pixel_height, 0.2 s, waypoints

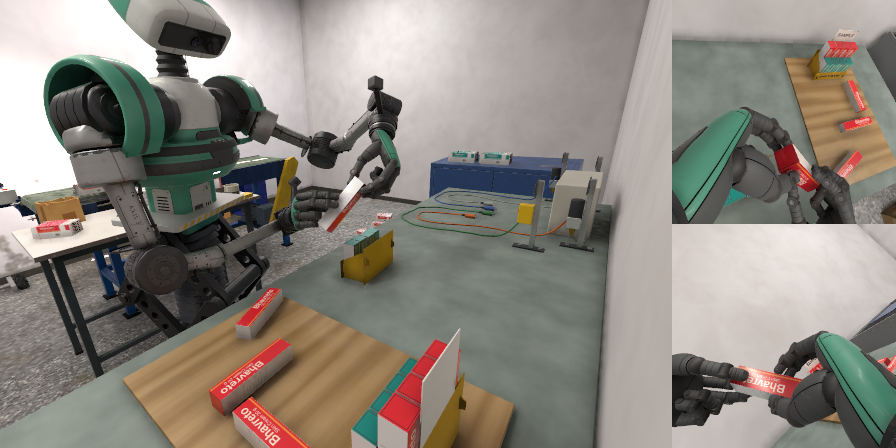R -7 189 662, 91 -12 -40, -40 -48 -78, 25, tips 15 27 124, 24 67 126, 6 68 125, -10 43 56, -22 42 51. L 43 153 664, -70 63 -33, -66 -41 62, 24, tips 15 -28 124, 24 -66 125, 7 -66 125, -10 -40 60, -21 -40 54. Base. Camera 376, -2 33 94, 100 5 0

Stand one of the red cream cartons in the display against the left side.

R335202188500500500502t500499500i500502500m500501500r500499500l501500500 L359185224500500500486t501490498i499505499m500504499r500499497l500500499 B500500500
